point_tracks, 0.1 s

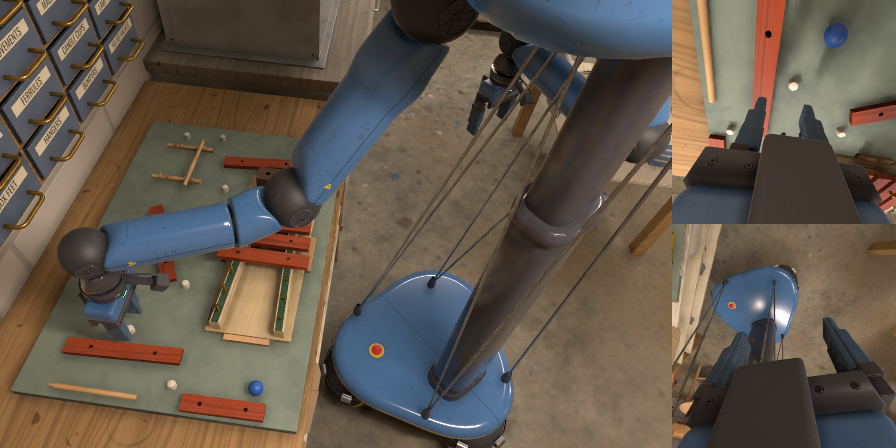R 377 -255 1238, -4 61 79, 83 -42 37, 94. L -380 178 912, -5 61 79, 9 -79 61, 44. Base. Camera 930, 4 -61 -79
0: (501.7, 79.8, 1.143)
1: (470.1, 128.4, 1.217)
2: (503.0, 112.5, 1.259)
10: (106.6, 287.3, 0.817)
11: (133.0, 305.1, 0.931)
12: (120.9, 336.7, 0.892)
base: (0.000, 0.000, 0.000)

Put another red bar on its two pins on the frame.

0: (501.8, 79.7, 1.143)
1: (470.3, 128.3, 1.217)
2: (503.2, 112.5, 1.259)
10: (94.8, 305.8, 0.814)
11: (122.8, 321.8, 0.929)
12: (110.2, 354.1, 0.889)
